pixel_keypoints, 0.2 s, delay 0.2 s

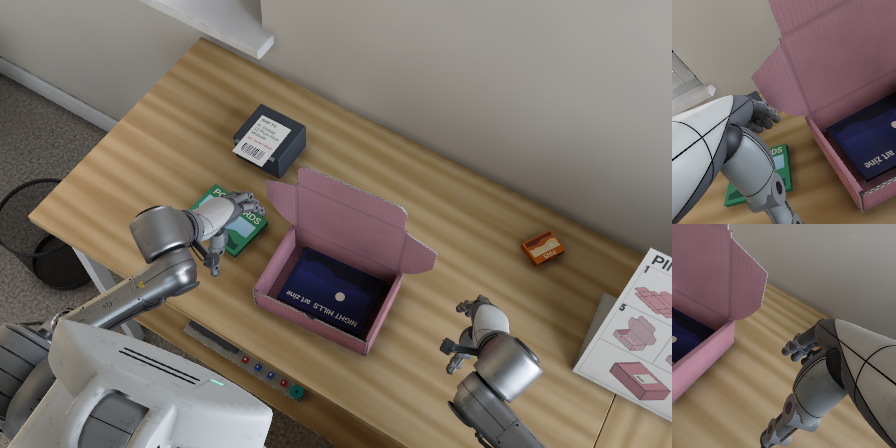R 218 203 1277, -30 42 86, 35 -79 51, 100, tips 9 -7 134, 25 109 136, 6 110 136, -12 110 132. L -185 35 1360, 19 50 84, -46 81 -38, 104, tips 7 22 127, 24 -125 128, 6 -125 128, -11 -126 124. Base. Camera 1323, 3 -50 -87

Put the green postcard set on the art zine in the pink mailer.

R652635501610714500628623502t500500501i500500500m500500500r500500500 L367421542363509539402441539t500501500m500500500 B500500500
